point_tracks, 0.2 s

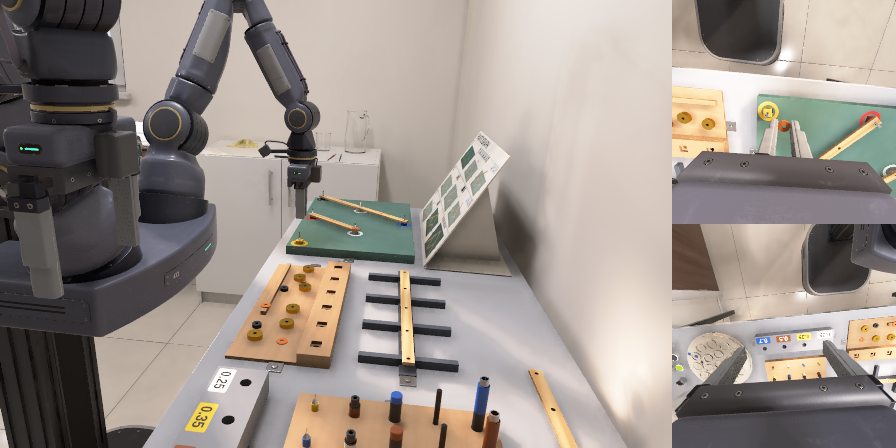R -223 28 444, -4 95 31, 13 -31 94, 110. L -83 -29 1162, -4 95 31, 11 -30 95, 17. Base. Camera 430, 4 -95 -31
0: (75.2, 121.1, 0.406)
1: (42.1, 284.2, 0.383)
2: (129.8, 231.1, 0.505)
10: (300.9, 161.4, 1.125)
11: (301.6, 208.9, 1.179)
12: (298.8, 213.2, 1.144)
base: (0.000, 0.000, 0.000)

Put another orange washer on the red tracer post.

0: (75.1, 121.0, 0.407)
1: (42.1, 284.0, 0.383)
2: (129.8, 231.1, 0.505)
10: (305.2, 157.6, 1.175)
11: (305.2, 204.1, 1.222)
12: (303.8, 206.3, 1.203)
